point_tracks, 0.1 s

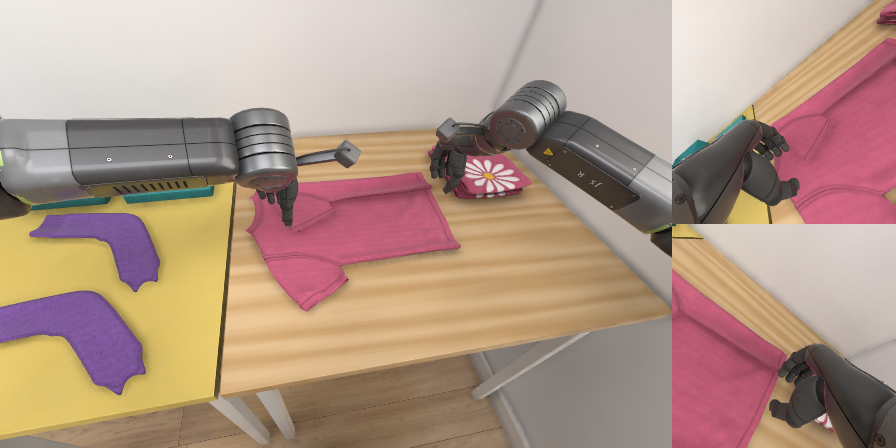R 225 -93 617, -3 68 73, -18 -73 66, 35, tips 15 22 124, 21 72 126, 4 72 125, -13 72 122, -28 75 109. L -90 -28 539, -3 67 74, 17 73 -66, 41, tips 15 -19 124, 21 -75 125, 4 -75 125, -13 -76 122, -28 -77 109. Base. Camera 477, 3 -68 -73
0: (461.5, 126.6, 0.529)
1: (447.3, 187.4, 0.599)
2: (436.4, 171.0, 0.635)
3: (0.015, 0.022, 0.124)
4: (0.021, 0.072, 0.126)
5: (0.004, 0.072, 0.125)
6: (-0.013, 0.072, 0.122)
7: (-0.028, 0.075, 0.109)
10: (278.9, 152.4, 0.450)
11: (287.2, 220.1, 0.518)
12: (285.2, 196.8, 0.559)
13: (0.015, -0.019, 0.124)
14: (0.021, -0.075, 0.125)
15: (0.004, -0.075, 0.125)
16: (-0.013, -0.076, 0.122)
17: (-0.028, -0.077, 0.109)
base: (0.000, 0.000, 0.000)

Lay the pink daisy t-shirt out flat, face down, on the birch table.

0: (467.1, 135.6, 0.516)
1: (451.9, 196.8, 0.586)
2: (440.4, 179.6, 0.622)
10: (285.3, 165.7, 0.432)
11: (293.0, 234.2, 0.500)
12: (290.5, 209.1, 0.541)
13: (0.015, -0.018, 0.124)
14: (0.021, -0.074, 0.125)
15: (0.004, -0.074, 0.125)
